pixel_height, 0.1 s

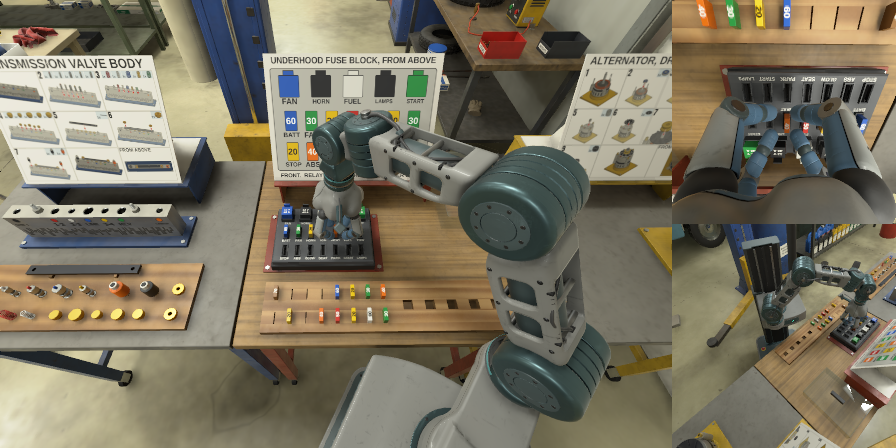R 5 574 398, 0 100 -1, -72 0 69, 32, tips 0 -26 157, 25 0 157, 0 25 157, -25 0 157. Base. Head 29 54. Camera 677, 0 81 58, 100 0 0

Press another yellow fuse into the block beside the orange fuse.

R342243104501501500493t500503499i494500498m500494498r506500498 B500500500
